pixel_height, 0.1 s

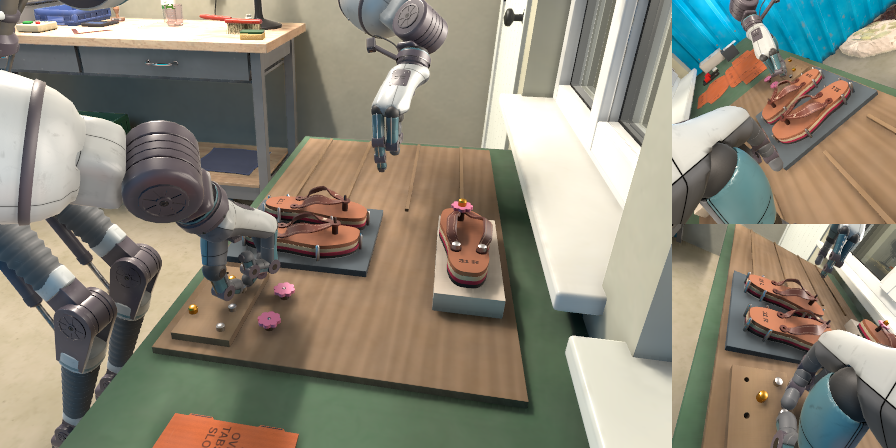R -128 436 623, -1 100 0, 63 1 78, 0, tips 24 45 133, 27 70 135, 9 55 85. L 103 363 979, 1 100 -1, 35 1 93, 47, tips 21 -12 154, 21 -104 155, 9 -54 93. Base. Camera 464, 0 47 88, 100 0 0

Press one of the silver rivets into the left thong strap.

R244274052500500500501t501504498i501495498m500500498 L388153101500500500501t500500500i501500500m500500500 B500500500
